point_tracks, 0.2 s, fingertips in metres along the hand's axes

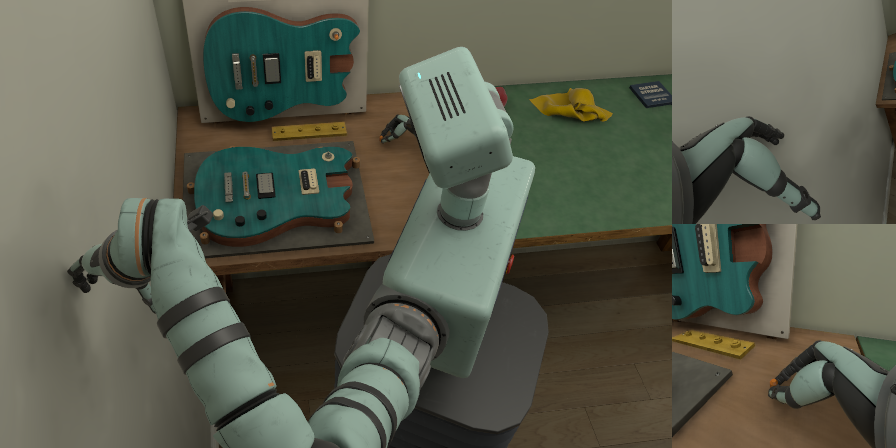R 134 -241 1795, -72 52 47, -12 -76 64, 0, tips 13 31 105, 14 48 106, 5 37 57. L -269 87 810, -2 64 77, 92 31 -24, 81, tips 13 10 103, 18 -89 104, 4 -90 105. Base. Camera 1223, 2 -65 -76
0: (416.6, 111.1, 1.739)
1: (383.8, 139.2, 1.789)
2: (382.6, 134.4, 1.802)
3 thumb: (0.013, 0.031, 0.105)
4 index: (0.014, 0.048, 0.106)
5 middle: (0.005, 0.037, 0.057)
10: (95.4, 232.1, 0.718)
11: (155.2, 305.9, 0.798)
12: (87.8, 279.4, 0.821)
13 thumb: (0.013, 0.010, 0.103)
14 index: (0.018, -0.089, 0.104)
15 middle: (0.004, -0.090, 0.105)
base: (0.000, 0.000, 0.000)

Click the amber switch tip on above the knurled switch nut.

0: (416.2, 112.3, 1.743)
1: (383.5, 140.4, 1.793)
2: (382.3, 135.6, 1.805)
3 thumb: (0.014, 0.036, 0.104)
4 index: (0.014, 0.042, 0.104)
10: (95.5, 231.9, 0.718)
11: (155.2, 305.8, 0.798)
12: (87.8, 279.3, 0.822)
15 middle: (0.003, -0.090, 0.105)
